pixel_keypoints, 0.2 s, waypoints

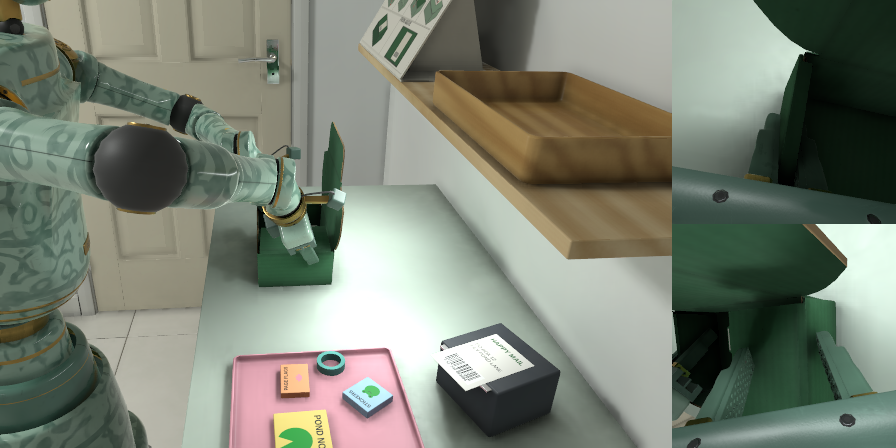R -52 35 1035, 22 47 85, 26 82 -52, 56. L -76 -1 1238, 57 70 43, 12 45 -89, 9. Base. Camera 1366, 3 -90 -43

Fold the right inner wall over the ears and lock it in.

R448475522467508516477558504 L429443502465504505464498498 B500500500
